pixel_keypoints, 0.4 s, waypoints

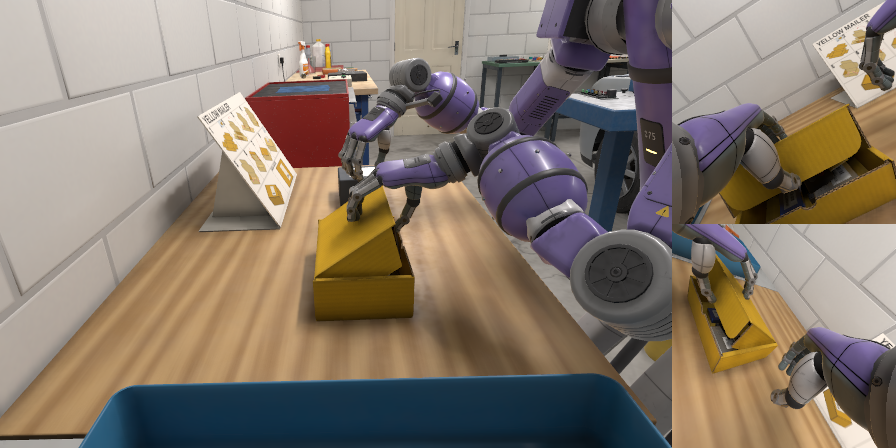R 66 -107 931, -6 92 38, -81 18 -56, 32, tips 15 23 125, 21 70 125, 4 70 125, -13 70 121. L 71 -11 745, -35 80 49, 94 32 14, 56, tips 15 -10 125, 22 -80 125, 4 -84 125, -12 -93 122. Base. Camera 1210, -4 -92 -39

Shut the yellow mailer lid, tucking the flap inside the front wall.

R536335505543420499520423501t500500500i500500500m500500500r500500500 L575411510559511507527493509t500496500i499504500m500500500r500501500
